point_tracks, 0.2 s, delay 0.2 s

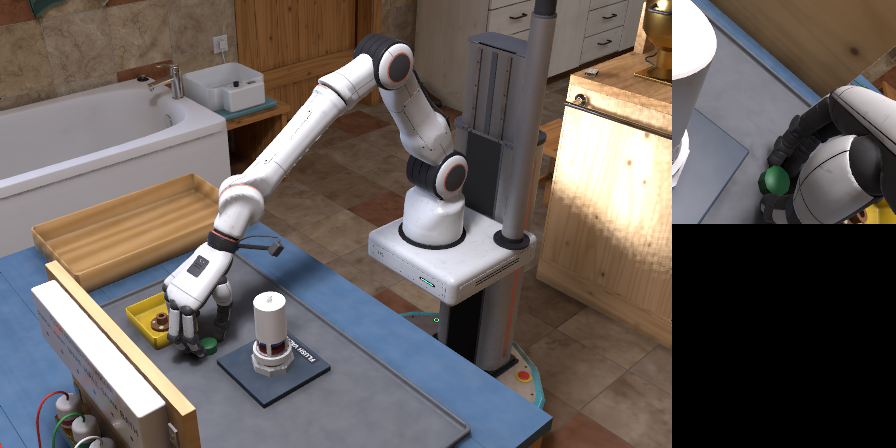R -259 234 1447, 0 86 51, -69 37 -62, 30, tips 21 36 177, 34 88 179, 9 88 178, -14 57 93, -31 55 84. Base. Camera 972, 0 -86 -51
0: (199.2, 291.4, 1.385)
1: (215.2, 334.3, 1.462)
2: (195.0, 346.3, 1.431)
3: (0.021, 0.036, 0.177)
4: (0.034, 0.088, 0.179)
5: (0.009, 0.088, 0.178)
6: (-0.014, 0.057, 0.093)
7: (-0.031, 0.055, 0.084)
base: (0.000, 0.000, 0.000)

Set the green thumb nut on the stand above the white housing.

0: (198.7, 277.3, 1.367)
1: (211.4, 323.2, 1.439)
2: (198.5, 331.5, 1.418)
3: (0.022, 0.051, 0.174)
4: (0.033, 0.085, 0.176)
5: (0.009, 0.081, 0.176)
6: (-0.014, 0.057, 0.088)
7: (-0.029, 0.057, 0.079)
